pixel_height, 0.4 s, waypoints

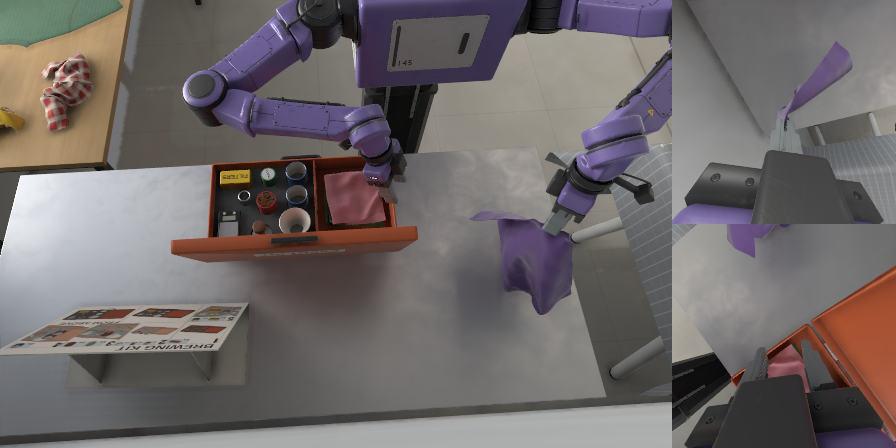R 127 917 490, 36 92 -15, -38 0 -92, 48. L 400 780 337, -7 97 -23, 53 23 82, 2. Base. Camera 1111, -1 92 40, 100 1 0

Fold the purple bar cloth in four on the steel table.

R394187194 L545194395491516501498 B500500500
